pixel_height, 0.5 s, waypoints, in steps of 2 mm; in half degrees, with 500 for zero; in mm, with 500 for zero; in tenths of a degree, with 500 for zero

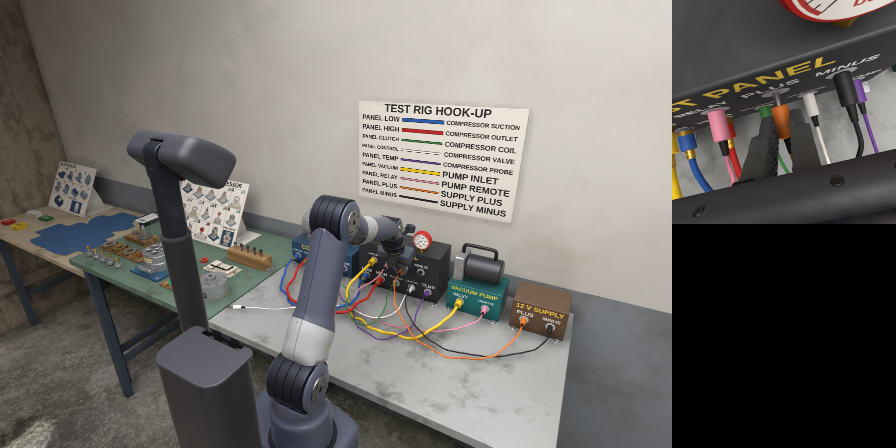R 198 705 1181, 25 88 40, 85 0 -53, 13. Base. Camera 1643, -1 41 91, 100 3 0

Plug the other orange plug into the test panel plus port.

R402267470501500499487
